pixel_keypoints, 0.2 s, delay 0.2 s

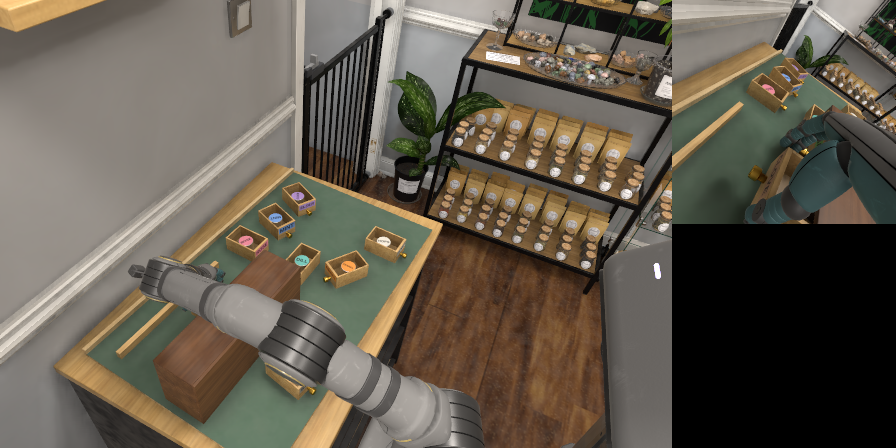R -280 144 1008, -24 63 74, 53 -55 65, 66, tips 13 0 105, 18 79 105, 3 79 106. Base. Camera 939, 7 -73 -68

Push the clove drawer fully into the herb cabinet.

R338566498322638496354594501t500500500i500500500m500500500 B500500500
